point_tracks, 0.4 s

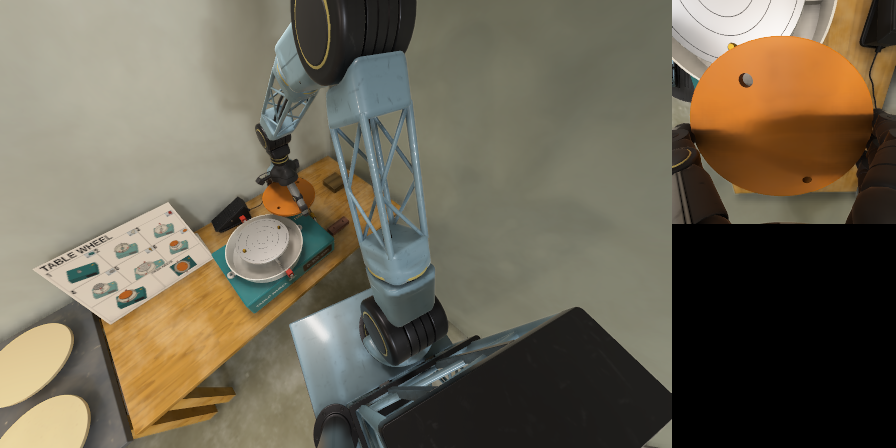R -189 -111 906, 1 59 81, -61 -63 47, 152, tips 0 -117 158, 30 110 166, 0 113 163, -30 110 165. Camera 1627, 0 -59 -81
0: (282.6, 172.5, 0.809)
1: (299.9, 208.3, 0.865)
2: (277.8, 183.7, 0.946)
3: (0.000, -0.117, 0.158)
4: (0.030, 0.110, 0.166)
5: (0.000, 0.113, 0.163)
6: (-0.030, 0.110, 0.165)

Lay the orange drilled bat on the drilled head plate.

0: (268.0, 187.6, 0.765)
1: (283.5, 226.2, 0.816)
2: (268.7, 195.6, 0.907)
3: (0.000, -0.100, 0.169)
4: (0.030, 0.101, 0.171)
5: (0.000, 0.095, 0.173)
6: (-0.030, 0.106, 0.167)
